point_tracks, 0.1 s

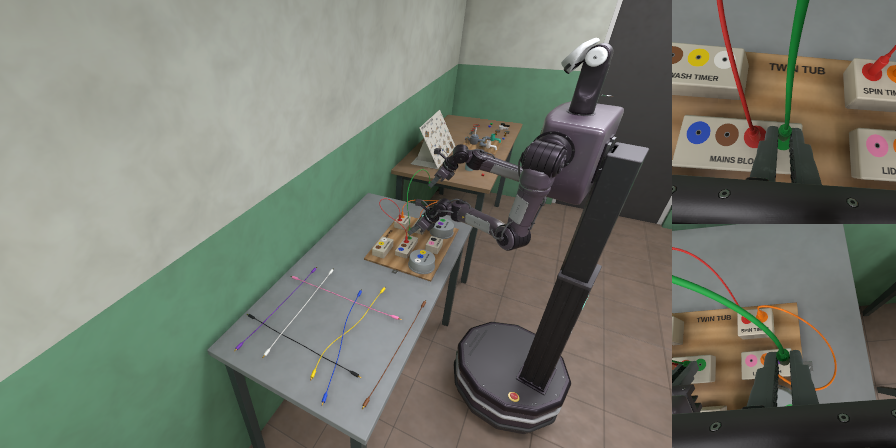R 463 -194 1777, -43 56 71, 51 -50 70, 11. L 358 33 1741, -50 50 71, 51 -49 70, 11. Base. Camera 1095, -4 -83 -56
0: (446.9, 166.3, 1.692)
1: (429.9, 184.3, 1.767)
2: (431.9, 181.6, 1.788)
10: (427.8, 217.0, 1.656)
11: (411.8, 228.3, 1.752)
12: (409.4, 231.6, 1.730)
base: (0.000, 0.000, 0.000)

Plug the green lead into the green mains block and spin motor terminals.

0: (447.0, 166.2, 1.693)
1: (430.1, 183.9, 1.769)
2: (431.8, 181.7, 1.787)
10: (427.6, 217.1, 1.657)
11: (411.5, 228.7, 1.751)
12: (409.4, 231.4, 1.733)
